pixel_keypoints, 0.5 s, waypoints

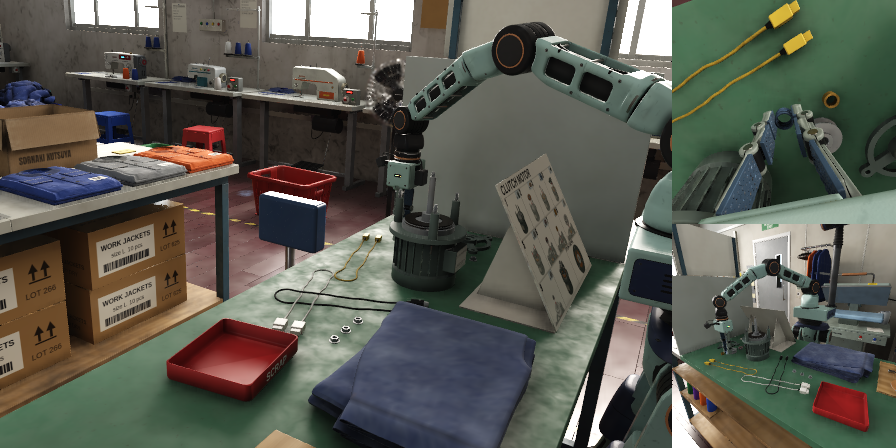R 165 19 1488, -4 95 30, 52 -23 82, 23. Base. Camera 520, 5 -95 -31

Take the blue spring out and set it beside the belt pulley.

R567458506561527513564524500 B500500500
